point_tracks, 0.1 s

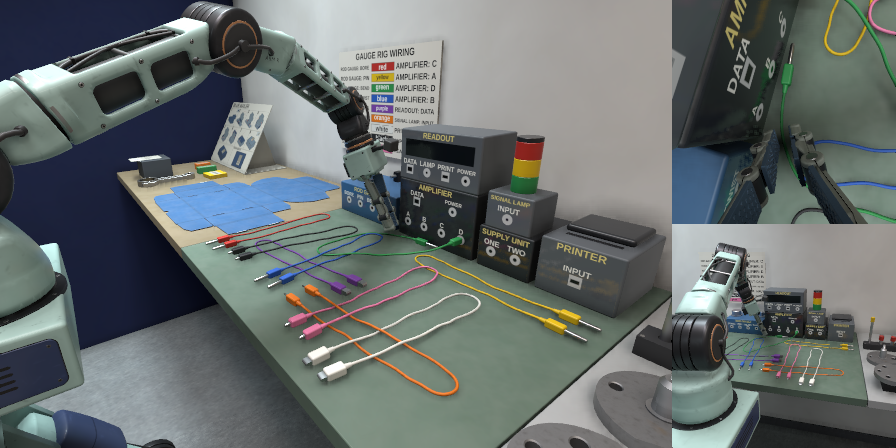R 126 -8 921, 38 90 20, -43 36 -83, 16. Base. Camera 355, -3 -94 -35
0: (369.9, 172.1, 0.897)
1: (390.7, 216.8, 0.936)
2: (385.9, 222.2, 0.907)
base: (0.000, 0.000, 0.000)

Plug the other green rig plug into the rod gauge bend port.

0: (369.7, 174.4, 0.900)
1: (391.0, 218.5, 0.939)
2: (386.3, 224.1, 0.909)
